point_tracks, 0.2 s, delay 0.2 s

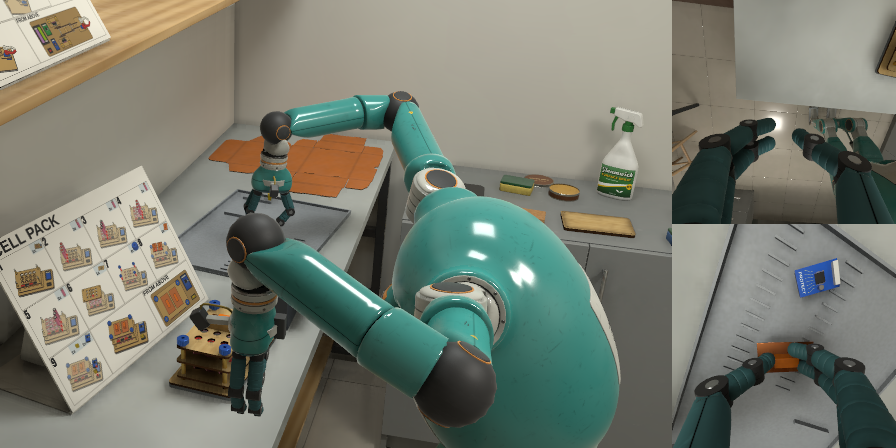R -156 5 1898, -12 91 40, -98 -3 -22, 18, tips 0 -18 145, 12 12 145, -12 22 147. L -113 235 1133, -6 91 42, 14 -40 90, 17, tips 0 18 145, 12 -17 146, -12 -17 147. Base. Camera 858, 6 -91 -41
0: (271.2, 176.1, 1.850)
1: (275.0, 225.5, 1.902)
2: (258.3, 225.0, 1.894)
3: (0.000, -0.018, 0.145)
4: (0.012, 0.012, 0.145)
5: (-0.012, 0.022, 0.147)
10: (253.0, 319.8, 1.083)
11: (254.7, 387.7, 1.150)
12: (248.3, 404.0, 1.116)
13: (0.000, 0.018, 0.145)
14: (0.012, -0.017, 0.146)
15: (-0.012, -0.017, 0.147)
base: (0.000, 0.000, 0.000)

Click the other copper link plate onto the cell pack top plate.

0: (264.1, 172.9, 1.743)
1: (264.8, 225.2, 1.793)
2: (254.0, 224.5, 1.790)
3: (0.000, -0.013, 0.142)
5: (-0.012, 0.012, 0.144)
10: (252.8, 320.1, 1.083)
11: (254.5, 387.9, 1.150)
12: (248.0, 404.3, 1.116)
15: (-0.012, -0.016, 0.147)
